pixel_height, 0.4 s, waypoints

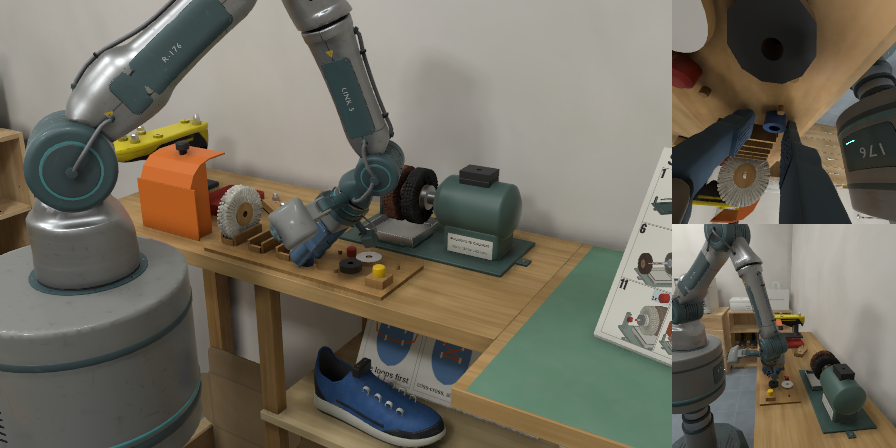R -81 549 1236, -58 76 29, -56 -11 -82, 37. Base. Camera 569, -1 37 93, 100 3 0

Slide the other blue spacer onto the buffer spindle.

R299255020500500499463 B500500500
